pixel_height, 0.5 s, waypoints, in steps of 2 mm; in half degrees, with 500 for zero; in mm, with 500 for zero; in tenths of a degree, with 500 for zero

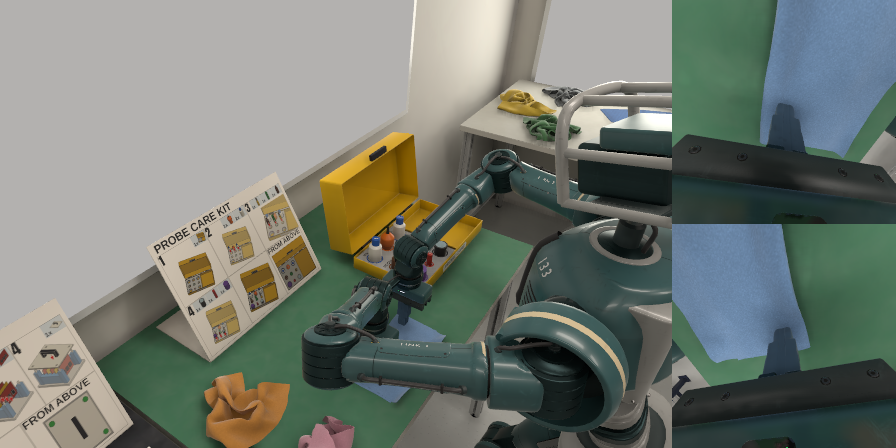R 167 930 968, -1 100 1, -82 -1 58, 0. L 78 937 833, 0 100 1, 81 1 -59, 0. Base. Camera 1753, 0 56 83, 100 0 0

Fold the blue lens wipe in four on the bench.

R408323409500500500500 L369363407501500500501 B500500500
